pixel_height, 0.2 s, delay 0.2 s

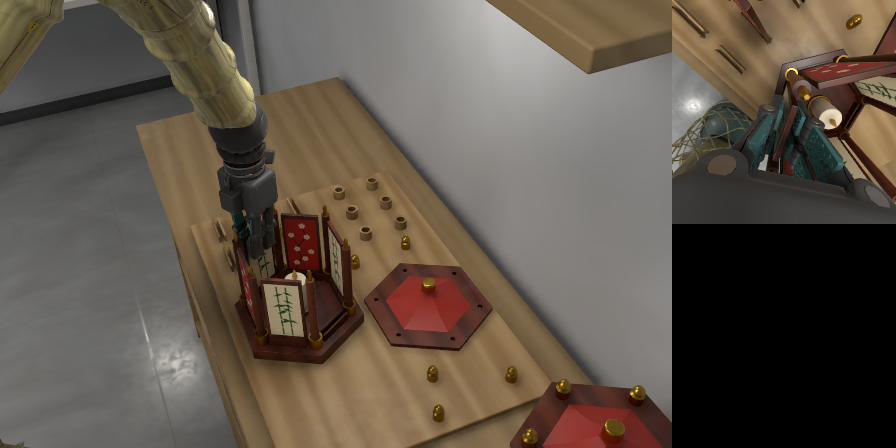R -175 821 931, 0 100 0, 78 0 -62, 13. Base. Camera 974, -3 65 76, 100 5 0

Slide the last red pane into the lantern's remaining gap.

R255237158500500500503 B500500500
